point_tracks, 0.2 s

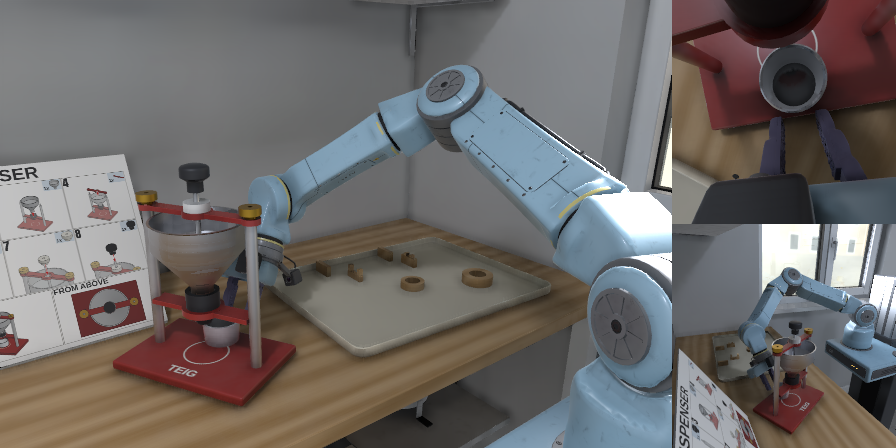R -142 142 869, -23 94 -24, -91 -13 38, 30. Base. Camera 441, 1 -95 -30
0: (264.6, 240.9, 0.898)
1: (258.3, 316.3, 0.859)
2: (231.1, 310.3, 0.879)
base: (0.000, 0.000, 0.000)

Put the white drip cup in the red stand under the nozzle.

0: (261.6, 242.7, 0.890)
1: (255.1, 318.9, 0.851)
2: (227.7, 312.8, 0.870)
